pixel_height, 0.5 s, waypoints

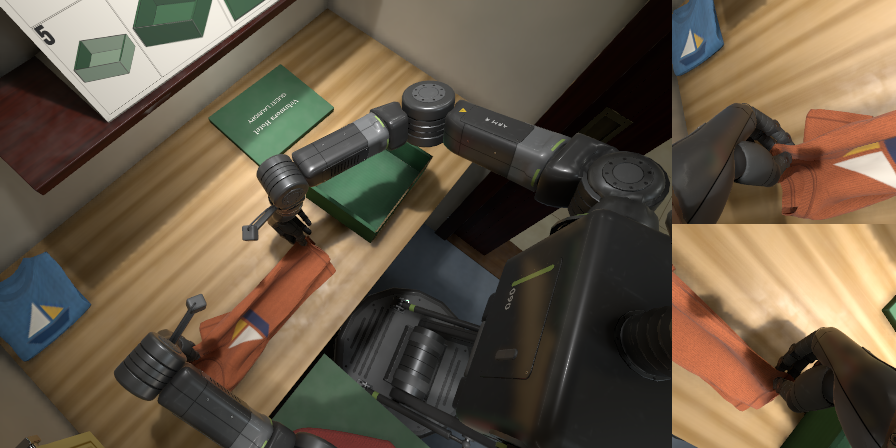R -28 787 257, 54 77 -35, -64 64 42, 0, tips 17 45 122, 22 59 126, 4 56 125, -13 52 122, -28 54 109. L -232 796 16, 37 91 -20, 80 -42 -42, 0, tips 14 -48 121, 23 -58 126, 3 -57 125, -13 -51 122, -27 -53 109. Base. Camera 857, 6 93 36, 100 -6 0

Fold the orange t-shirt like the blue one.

R288234042486507480500t505536476i497474487m501488494r500500500l500500500 L186343037494516490500t507467478i496525488m502512494r500500500l500500500
